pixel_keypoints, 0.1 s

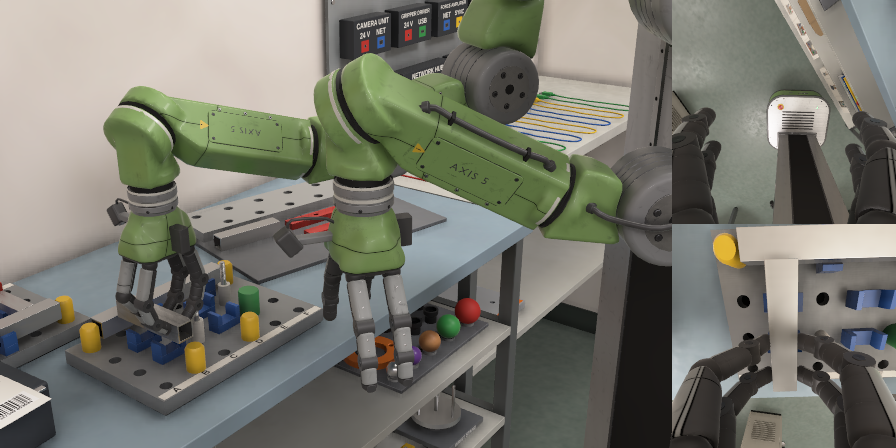R -219 118 1108, 2 92 38, 63 -31 71, 18, tips 18 -17 146, 18 17 146, -18 17 146, -18 -17 145. L 30 120 904, 2 93 38, -26 -36 90, 126, tips 18 74 147, 18 -74 147, -18 -74 147, -18 74 147. Base. Camera 606, -2 -93 -38

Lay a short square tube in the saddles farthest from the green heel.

R322513502324646507337636498t500531483i500457472m500458473r500542473 L527512500509623500549723500 B500500500
